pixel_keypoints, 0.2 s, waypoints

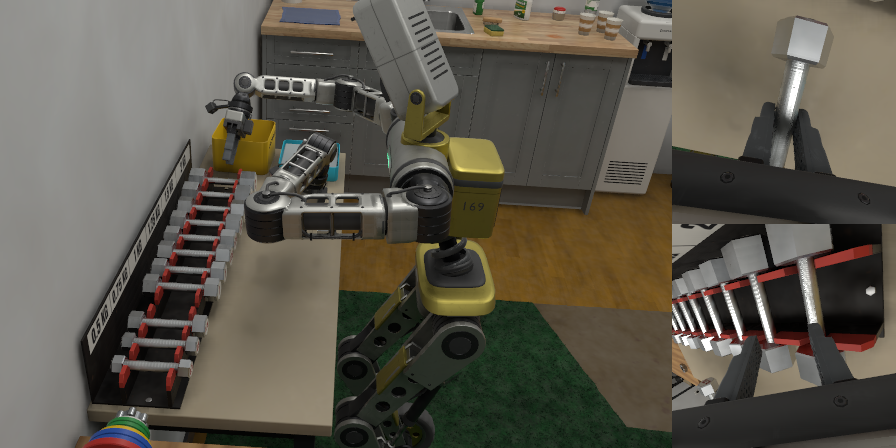R -293 -180 1854, -20 97 -10, 0 10 100, 46. L -95 5 1611, -29 82 49, 0 -52 86, 19. Base. Camera 942, 5 -86 -52

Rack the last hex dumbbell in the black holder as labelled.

R412337477402401486405403486 L461430474448493470447500480 B500500500
